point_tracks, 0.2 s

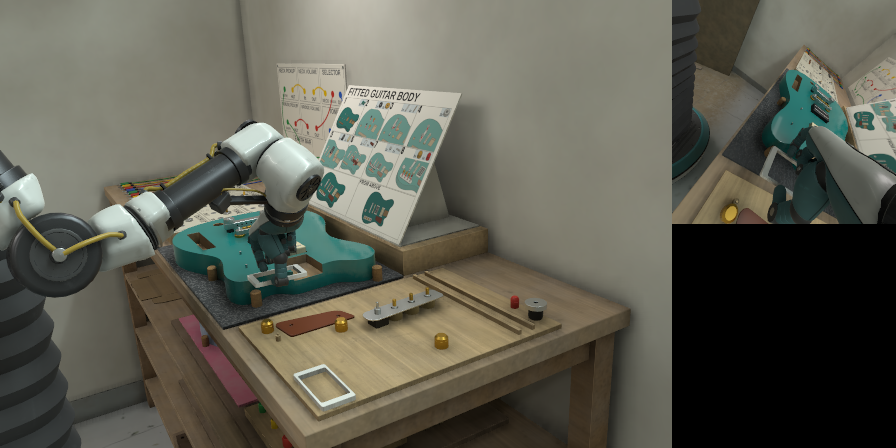R -104 92 975, 7 95 30, -42 -24 88, 26, tips 16 19 106, 17 76 107, 6 45 63, -10 43 56, -22 42 51. Base. Camera 1272, -7 -95 -30
0: (262.5, 209.0, 0.940)
1: (275.1, 285.0, 0.955)
2: (265.8, 275.7, 0.996)
3: (0.016, 0.019, 0.106)
4: (0.017, 0.076, 0.107)
5: (0.006, 0.045, 0.063)
6: (-0.010, 0.043, 0.056)
7: (-0.022, 0.042, 0.051)
base: (0.000, 0.000, 0.000)

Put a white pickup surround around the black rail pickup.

0: (262.2, 209.0, 0.939)
1: (273.3, 283.5, 0.961)
2: (267.1, 277.2, 0.988)
3: (0.016, 0.024, 0.106)
4: (0.017, 0.072, 0.106)
6: (-0.011, 0.043, 0.056)
7: (-0.021, 0.041, 0.052)
base: (-0.009, 0.049, 0.000)
